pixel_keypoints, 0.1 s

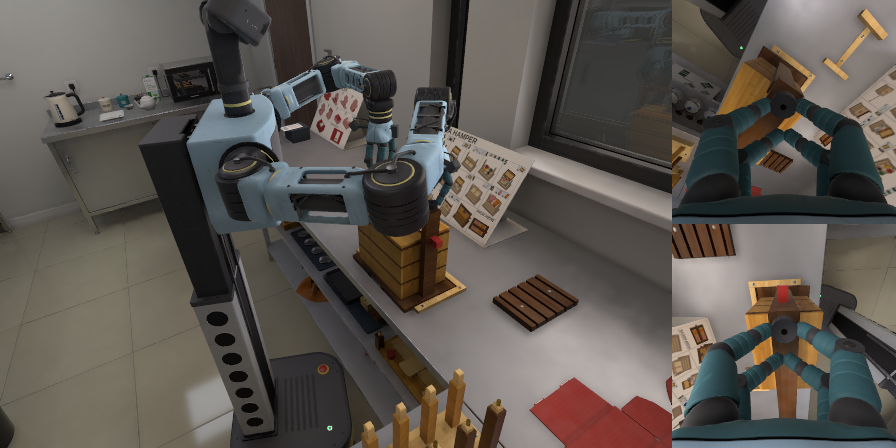R 214 -59 883, 8 84 54, -90 29 -32, 21, tips 18 -18 131, 19 19 131, -19 6 127, -19 -7 127. L 127 -159 1051, 9 83 54, 47 -52 71, 21, tips 19 18 130, 19 -19 131, -19 -6 127, -19 7 127. Base. Camera 753, -9 -84 -54

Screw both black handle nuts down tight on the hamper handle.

R598389500601461488589460511t501506498i500488496m500503501r500497501 L539353493545416483536418504t500494498i500513496m500499500r500501500 B500500500
